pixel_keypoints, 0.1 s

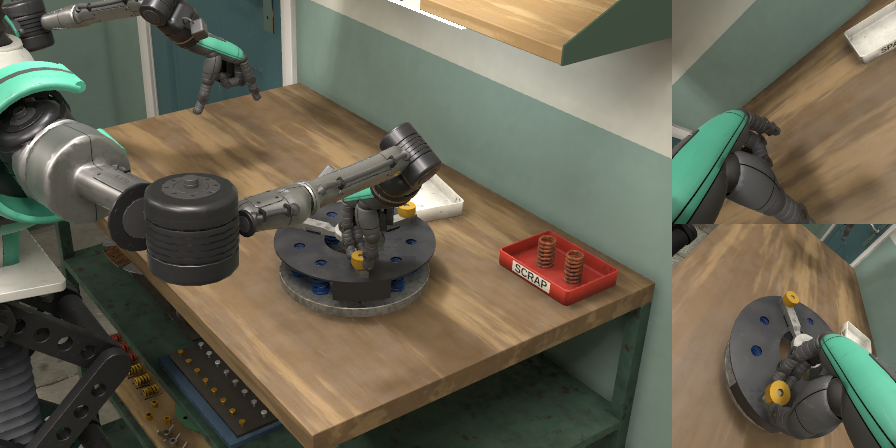R 36 43 1368, -2 88 47, -37 -44 82, 20, tips 14 27 124, 24 62 125, 7 62 125, -9 41 58, -21 40 53. L -193 -219 1736, 1 88 48, -83 27 -48, 72, tips 16 13 123, 15 -106 124, 6 -43 74, -10 -40 66, -22 -39 59. Base. Camera 796, 0 -87 -48

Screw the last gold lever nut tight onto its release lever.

R525430501522551505523538497t504517495i499493498m500493498r499501499l500500500 L388219500367324499415307501t500500500i500500500m500500500r500500500l500500499 B500500500
